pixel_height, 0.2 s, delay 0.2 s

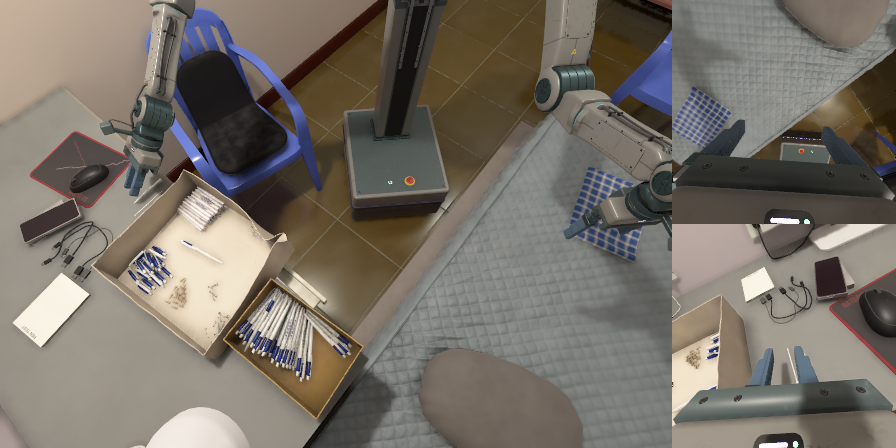R -543 768 443, -47 62 -63, -65 24 72, 29. L 560 685 282, 0 100 0, -100 0 -8, 110. Camera 850, -1 92 40, 100 1 0

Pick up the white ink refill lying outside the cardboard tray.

R143194031517481516492 L596230164
